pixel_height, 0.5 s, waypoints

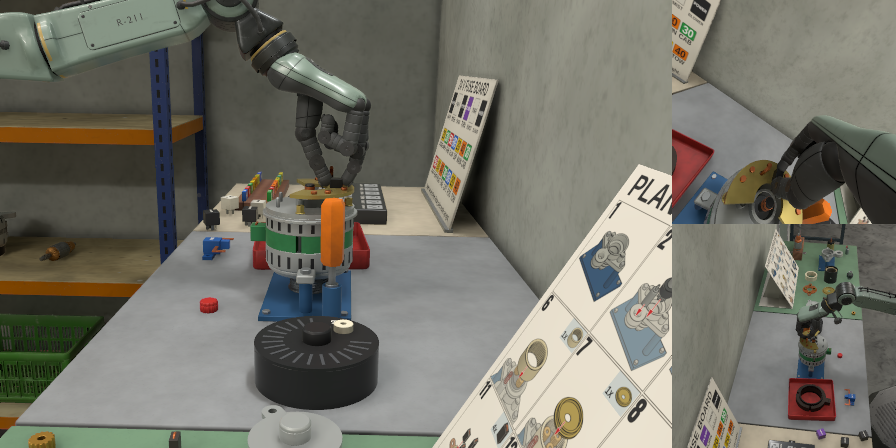R 3 146 850, 6 100 -1, 99 -6 -9, 2, tips 20 41 148, 23 71 150, 8 54 76, -14 52 67. Base. Camera 323, 0 25 97, 100 -2 0

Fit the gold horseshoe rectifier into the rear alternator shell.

R335179169500500500498t504524492i503478491m500499501r500499500 B500500500
